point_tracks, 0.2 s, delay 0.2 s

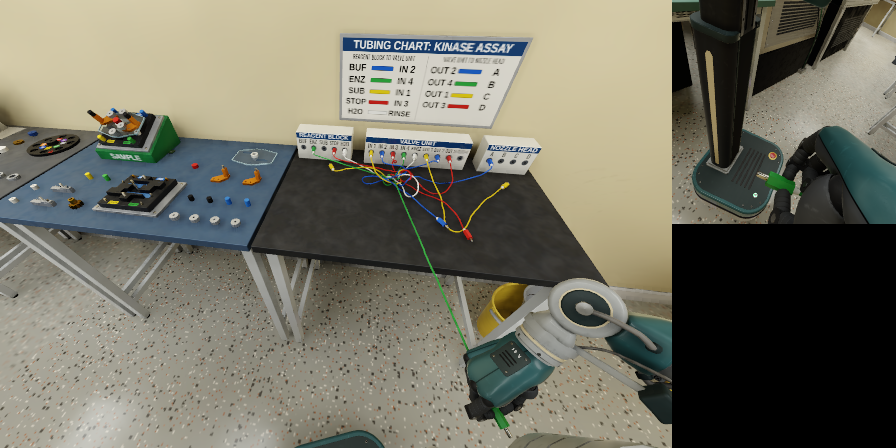R 249 301 394, 13 87 48, -98 19 -9, 0, tips 18 36 106, 19 57 106, 6 45 63, -11 43 55, -22 42 50. Base. Head -12 46. Camera 534, 0 -69 -72
0: (507.1, 368.7, 0.336)
1: (497.3, 410.7, 0.395)
2: (485.5, 414.1, 0.393)
3: (0.018, 0.036, 0.106)
4: (0.019, 0.057, 0.106)
5: (0.006, 0.045, 0.063)
6: (-0.011, 0.043, 0.055)
7: (-0.022, 0.042, 0.050)
base: (0.000, 0.000, 0.000)
head: (-0.202, 0.804)

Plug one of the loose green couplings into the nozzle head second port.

0: (516.2, 336.7, 0.352)
1: (505.3, 380.8, 0.412)
2: (494.5, 384.3, 0.410)
3: (0.022, 0.054, 0.096)
4: (0.022, 0.042, 0.097)
6: (-0.010, 0.044, 0.055)
7: (-0.022, 0.041, 0.051)
